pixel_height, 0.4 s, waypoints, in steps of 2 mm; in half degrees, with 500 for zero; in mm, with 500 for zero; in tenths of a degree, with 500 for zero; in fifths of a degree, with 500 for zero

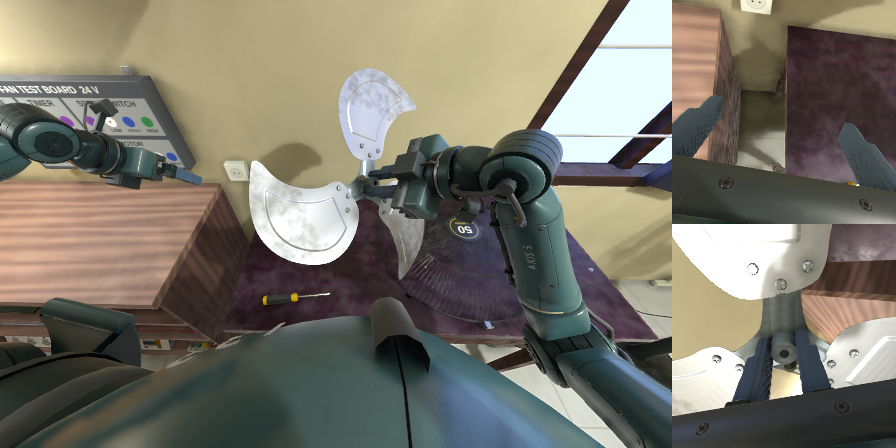R 68 258 323, -60 56 57, -32 49 -81, 23. L -368 313 414, 14 79 59, 98 -4 -19, 110. Base. Head 11 49. Camera 1393, 0 75 66, 100 0 0

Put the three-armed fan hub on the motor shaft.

R373182568500500500490 L171177540 B499499493 E500499
